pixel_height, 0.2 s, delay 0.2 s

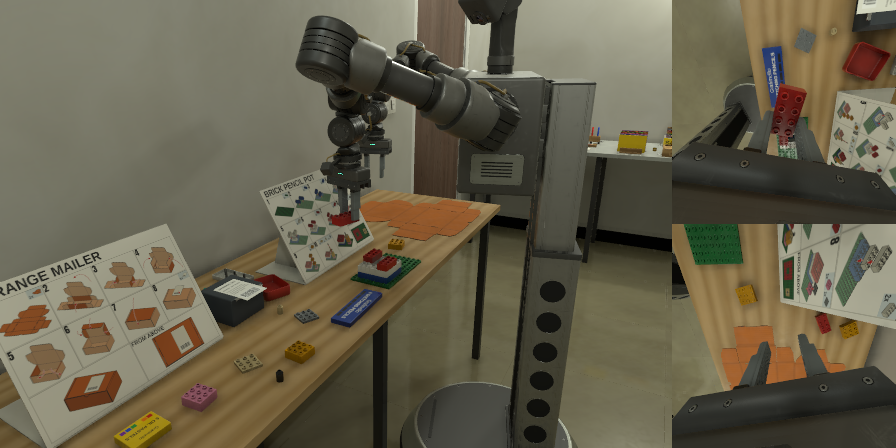R 123 396 1700, 0 100 -1, -94 0 35, 39. L 24 377 1192, 2 100 1, -65 0 76, 30. Base. Camera 633, -1 32 95, 100 3 0

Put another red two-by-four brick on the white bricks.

R363190158501488500500 L356221220500537500470 B500500500
